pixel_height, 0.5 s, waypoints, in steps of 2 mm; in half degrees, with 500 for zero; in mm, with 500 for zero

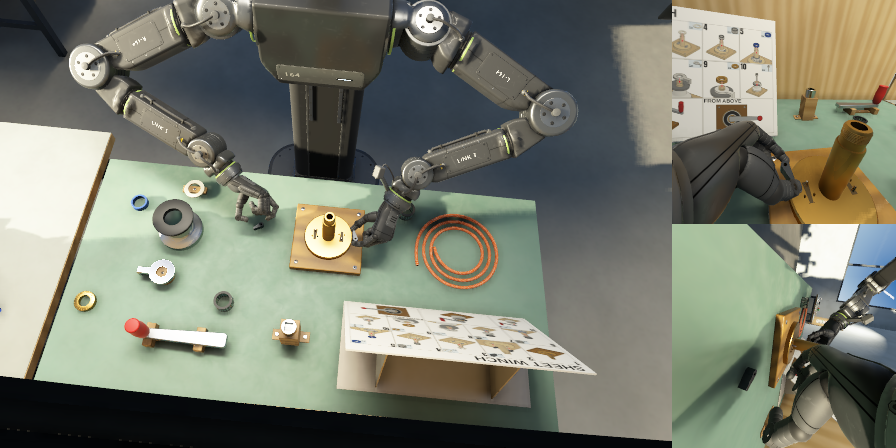R -146 988 447, 7 57 -82, 100 0 9, 25, tips 13 13 91, 13 65 92, 5 37 62, -9 34 56, -18 34 49. L 84 971 408, -70 71 -4, -5 0 100, 13, tips 13 -21 105, 13 -55 105, 5 -37 60, -8 -34 53, -18 -33 48. Camera 1819, 4 91 41, 100 -4 0

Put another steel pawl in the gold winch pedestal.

R256221415500500500501t499499500i500500500m500500500r500500499l500500500 L343231419500516500487t501496499i501502499m500500499r500499499l500500500
